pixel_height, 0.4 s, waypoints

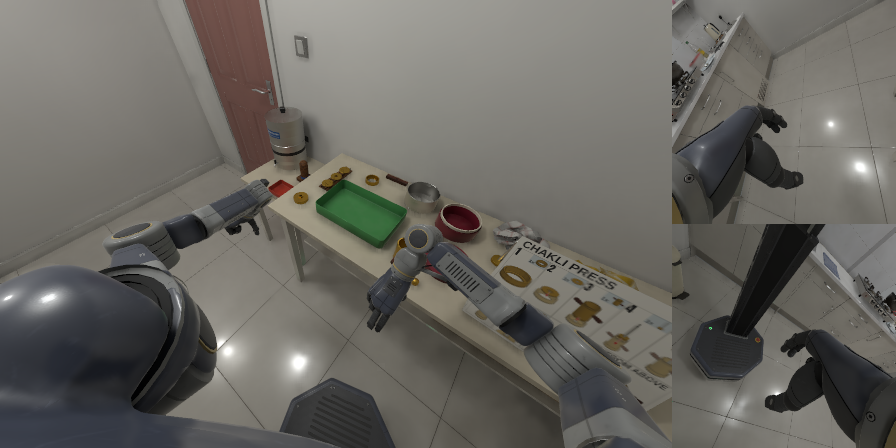R 133 611 215, 0 100 0, -69 0 -73, 75, tips 15 2 125, 24 92 126, 7 91 125, -10 40 66, -21 39 59. L -341 648 531, 0 100 0, 99 0 -15, 76, tips 15 -1 124, 24 -93 126, 6 -93 125, -10 -40 66, -22 -39 59. Base. Head 20 49. Camera 760, 0 75 66, 100 0 0

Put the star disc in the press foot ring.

R385313149t500500500i500500500r500500500l500500500 L244230114500500500499t500500500i500500500m500500500r500499500l500500500 B531522469
